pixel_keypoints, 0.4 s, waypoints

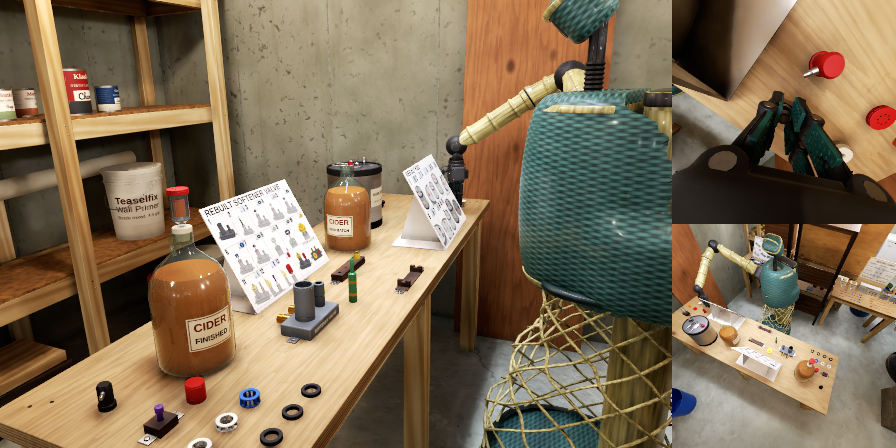R 505 -100 2140, 4 96 27, -2 -27 96, 13. Base. Camera 564, -4 -96 -27

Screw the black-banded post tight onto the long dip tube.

R618421499619463503615462496
